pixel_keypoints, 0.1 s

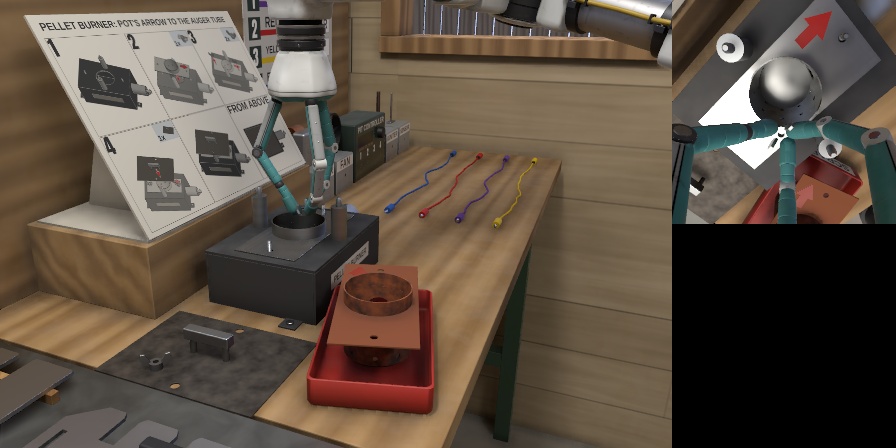R -41 -22 808, 0 94 34, 99 5 -14, 8, tips 0 -13 198, 7 5 196, -5 7 196. Base. Camera 1236, 0 -94 -34

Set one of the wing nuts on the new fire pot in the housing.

R479316571473442567487442568t500513495i485489493m509487495 B500500500
